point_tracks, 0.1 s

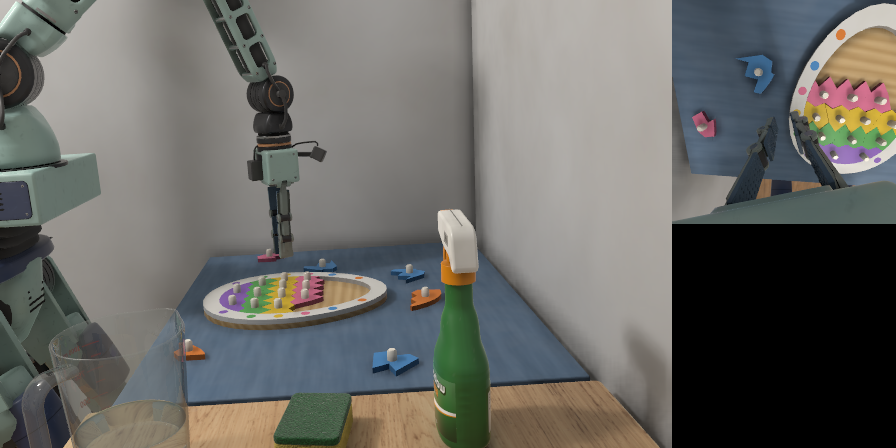R -101 38 1280, 7 98 21, 36 17 -92, 25. Base. Camera 373, -6 -98 -21
0: (276.5, 180.7, 1.255)
1: (278.4, 240.9, 1.300)
2: (285.3, 245.6, 1.259)
base: (0.000, 0.000, 0.000)

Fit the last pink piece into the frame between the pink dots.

0: (270.6, 176.5, 1.315)
1: (273.0, 234.1, 1.361)
2: (278.6, 238.6, 1.319)
